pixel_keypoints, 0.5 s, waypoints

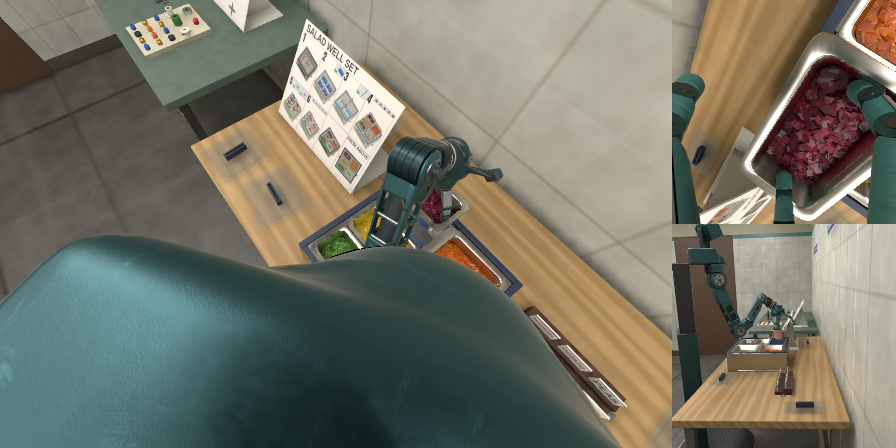R 233 -91 660, 25 21 94, -77 64 6, 136, tips 0 -84 153, 62 36 156, -63 37 155. Base. Camera 782, 0 -41 -91

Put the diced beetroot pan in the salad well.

R601417518626412515569482515t500500500i545526469m457525470 B500500500
